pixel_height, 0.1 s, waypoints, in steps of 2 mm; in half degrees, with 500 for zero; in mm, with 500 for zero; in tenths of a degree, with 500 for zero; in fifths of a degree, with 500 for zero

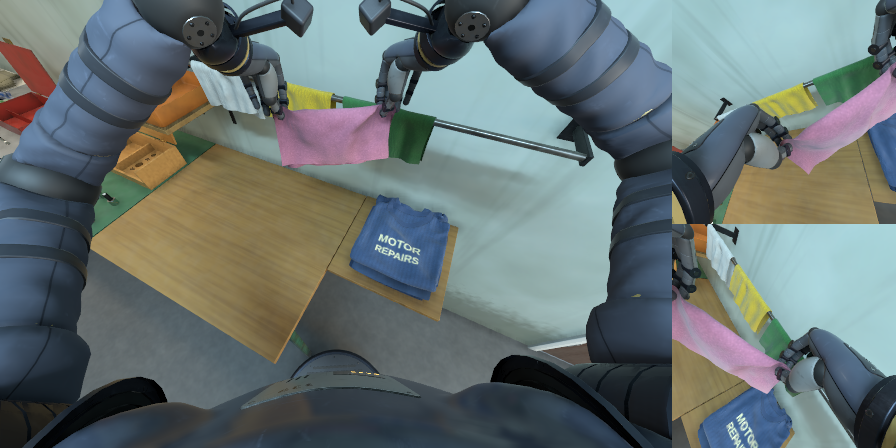R 92 220 425, -10 99 13, -15 -15 98, 0, tips 17 43 122, 21 58 125, 4 58 125, -13 53 122, -28 55 109. L -105 220 415, 9 98 15, -4 15 -99, 0, tips 16 -43 122, 21 -57 125, 4 -56 125, -12 -52 122, -28 -55 109. Base. Head -3 54. Camera 1554, 0 81 58, 100 0 0

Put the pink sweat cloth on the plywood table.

R373117655500501501500t500506498i499494498m500498499r500500500l500501500 L275122655501500500501t500494498i500506498m500501499r500499500l500499500 B500500500 E500500
